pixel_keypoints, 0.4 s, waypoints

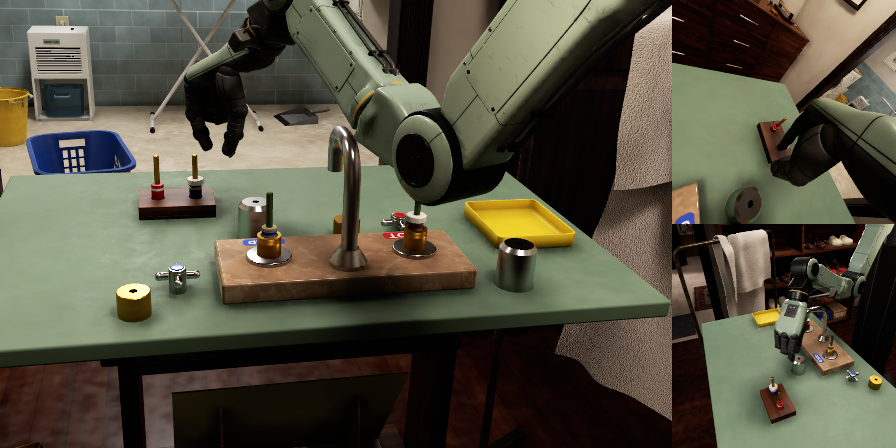R -176 -122 1145, -4 92 39, -82 -25 51, 11, tips 20 34 148, 21 76 150, 8 53 89, -13 48 80. Base. Camera 1278, 4 -92 -39

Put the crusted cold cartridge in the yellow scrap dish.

R407266421415398424400393423t500502500i500501500m500500501r500500500 B500500500
